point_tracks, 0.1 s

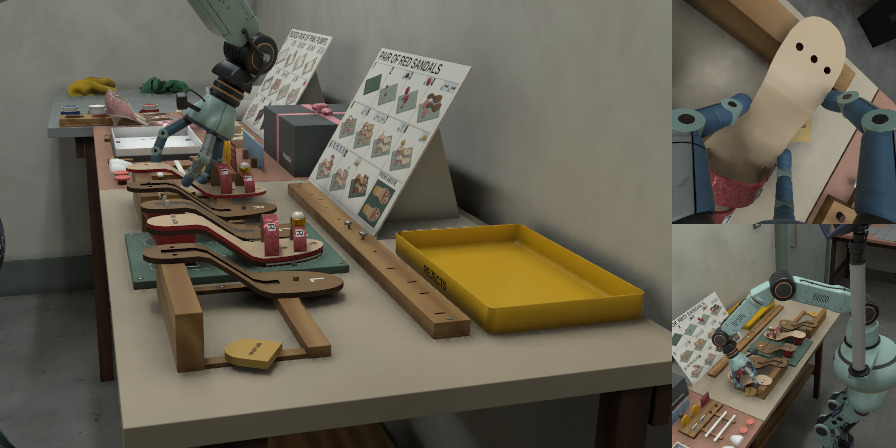R -276 -91 1531, -49 87 6, -38 -28 88, 79, tips 0 -44 147, 42 25 147, -43 25 147. Base. Camera 377, 1 -96 -27
0: (213.8, 114.0, 1.524)
1: (187.6, 178.9, 1.488)
2: (175.3, 166.3, 1.575)
3: (0.000, -0.044, 0.147)
4: (0.042, 0.025, 0.147)
5: (-0.043, 0.025, 0.147)
base: (0.000, 0.000, 0.000)

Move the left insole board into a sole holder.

0: (213.6, 115.3, 1.524)
1: (186.6, 179.4, 1.495)
2: (176.3, 168.5, 1.569)
3: (0.000, -0.034, 0.145)
4: (0.040, 0.018, 0.147)
5: (-0.041, 0.019, 0.147)
